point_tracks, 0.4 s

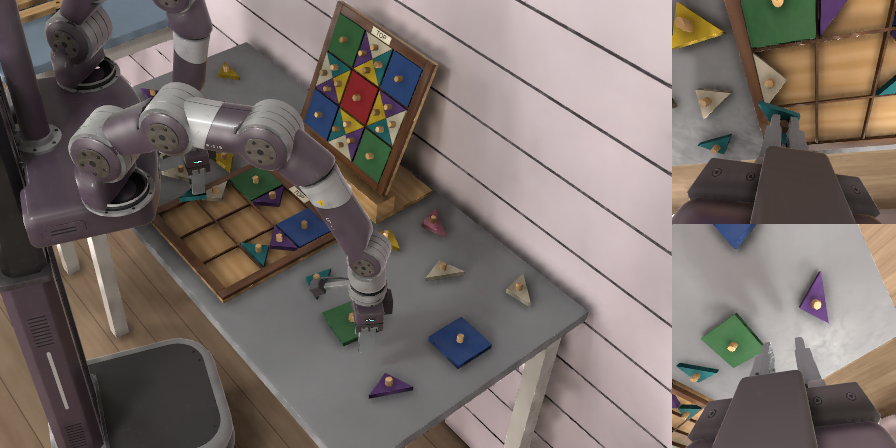R 53 211 1669, -1 72 69, 11 69 -72, 32. L -306 -85 1973, -2 71 70, 34 67 -67, 13. Base. Camera 1389, 1 -72 -69
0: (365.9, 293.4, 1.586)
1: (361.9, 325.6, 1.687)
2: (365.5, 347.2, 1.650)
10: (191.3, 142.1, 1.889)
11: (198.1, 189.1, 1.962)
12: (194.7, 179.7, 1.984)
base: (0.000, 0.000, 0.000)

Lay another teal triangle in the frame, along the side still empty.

0: (388.6, 317.8, 1.556)
1: (384.2, 349.3, 1.657)
2: (386.6, 371.8, 1.620)
10: (194.3, 167.5, 1.842)
11: (199.1, 213.0, 1.919)
12: (199.4, 206.6, 1.933)
